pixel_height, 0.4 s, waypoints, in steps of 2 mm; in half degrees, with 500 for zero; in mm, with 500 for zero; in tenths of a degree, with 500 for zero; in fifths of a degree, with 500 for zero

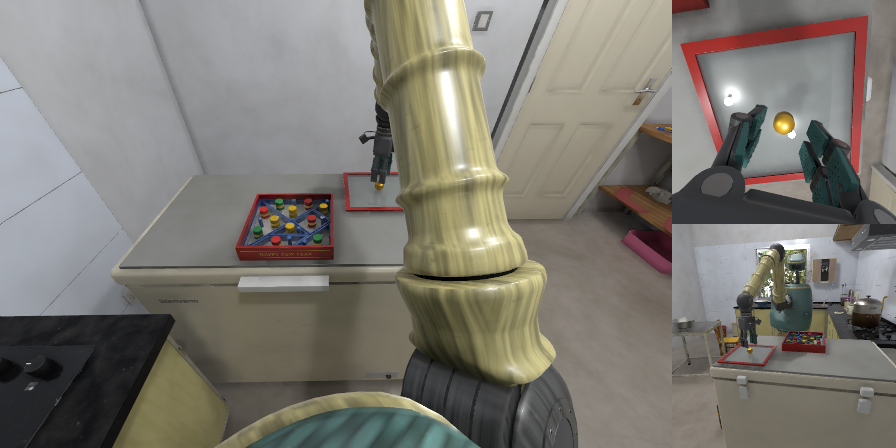R 160 448 814, 0 100 0, 40 0 92, 55. Base. Head -43 40. Camera 1386, 0 64 77, 100 0 0

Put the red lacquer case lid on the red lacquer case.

R378183449 B500500500
